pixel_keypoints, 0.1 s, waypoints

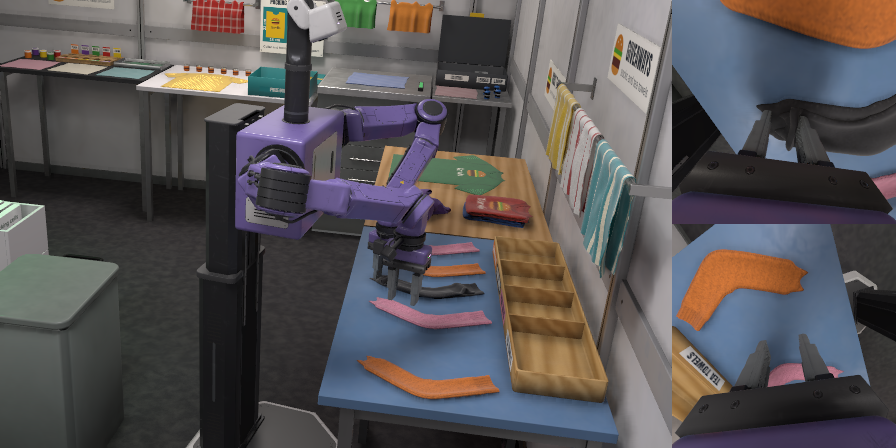R 149 159 1692, -6 93 37, -91 -20 35, 42. L 132 140 2074, -5 93 37, 79 26 -55, 36. Base. Camera 1709, 6 -93 -37

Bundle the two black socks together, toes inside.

R571532500579611500553602500 L552517500555581501541573498 B500500500
